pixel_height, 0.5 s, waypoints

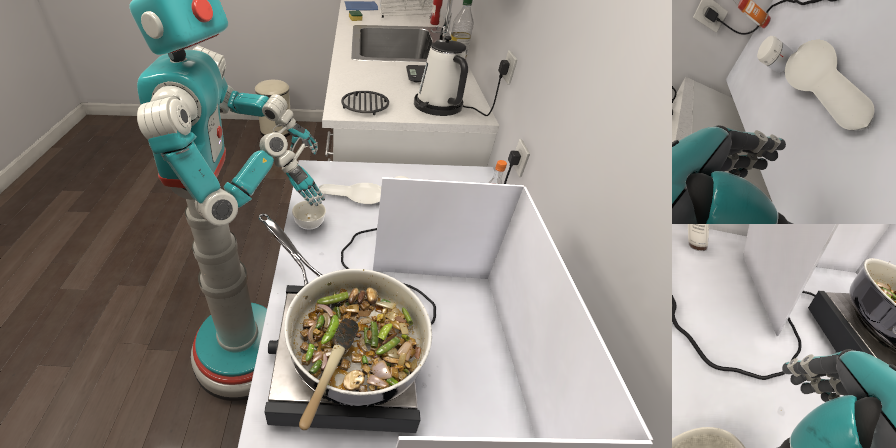R -54 656 872, 30 89 34, 58 12 -81, 63, tips 10 -8 81, 14 69 82, 2 70 83, -9 70 80, -19 69 67. L -101 698 1138, 0 100 0, -100 0 5, 63, tips 10 8 81, 14 -69 82, 3 -70 83, -8 -70 80, -19 -69 68. Camera 813, 1 66 75, 100 -1 0

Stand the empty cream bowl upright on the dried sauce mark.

R313189160500500500500t500500499i500500500m500499500r500500501l500500500 L302150115500500500500
